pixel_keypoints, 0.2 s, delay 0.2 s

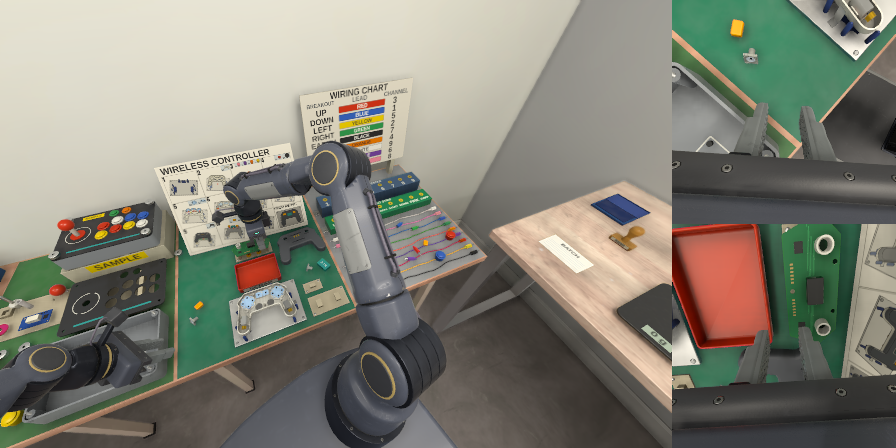R -243 58 820, 0 67 75, -38 -69 62, 28. L -404 289 588, 25 27 93, 86 38 -34, 30. Base. Camera 1528, 0 -66 -75

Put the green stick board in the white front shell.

R401484521413529519411513518 L263708495328696498315679497 B500500500
